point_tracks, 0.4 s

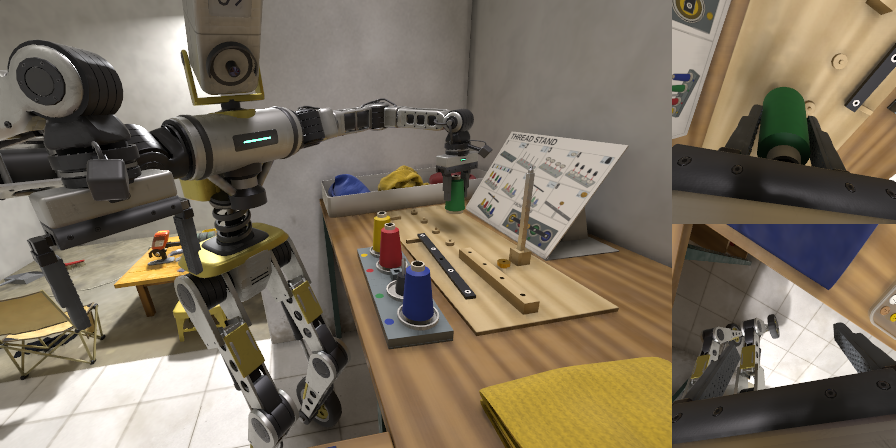R -216 70 353, 9 93 35, -61 33 -72, 110. L 354 -87 931, 10 93 36, -92 22 -32, 50. Base. Camera 1208, -9 -93 -35
0: (104.8, 180.6, 0.310)
1: (196.1, 260.9, 0.399)
2: (72.2, 317.0, 0.306)
10: (456.2, 152.9, 0.888)
11: (445.0, 196.0, 0.919)
12: (463.8, 191.5, 0.942)
base: (0.000, 0.000, 0.000)

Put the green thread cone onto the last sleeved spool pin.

10: (447.2, 151.9, 0.809)
11: (436.7, 198.8, 0.841)
12: (454.6, 194.7, 0.860)
